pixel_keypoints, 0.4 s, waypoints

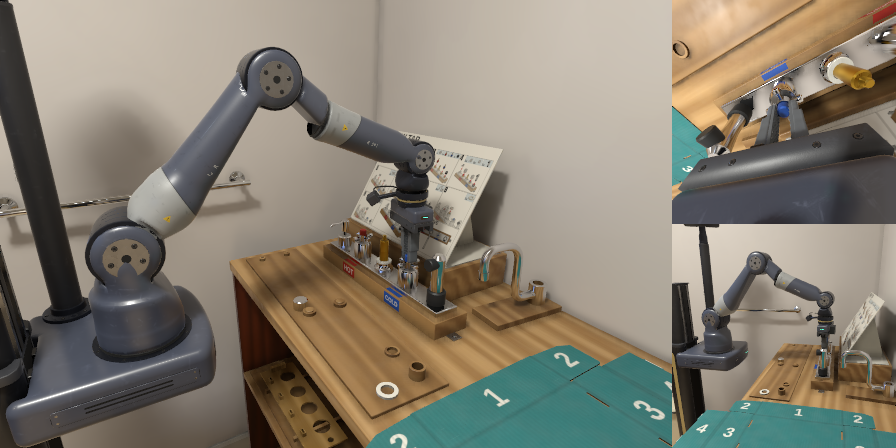R 166 70 945, 2 94 34, -34 -31 89, 17. Base. Camera 510, -1 -94 -34

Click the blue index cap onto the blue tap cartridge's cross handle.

R575467499574545507570540491 B500500500
